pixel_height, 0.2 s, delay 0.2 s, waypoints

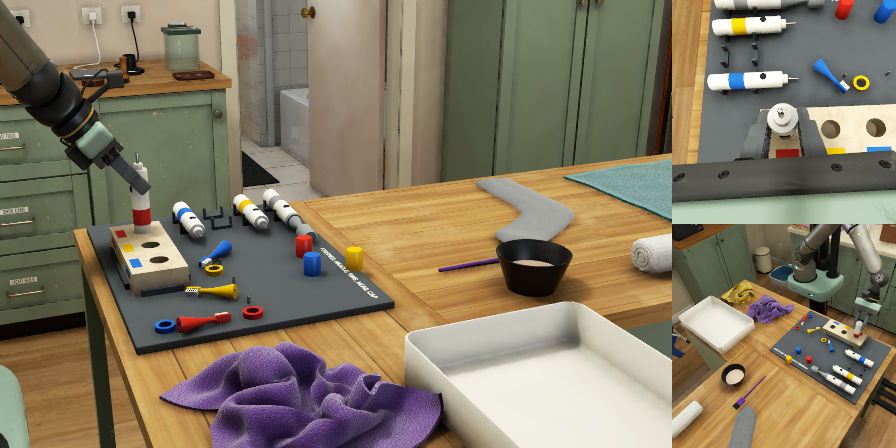R -308 397 1291, 57 78 26, 42 0 -91, 26. Base. Camera 524, 0 34 94, 100 0 0

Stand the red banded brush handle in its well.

R138184123501500500476 B500500500
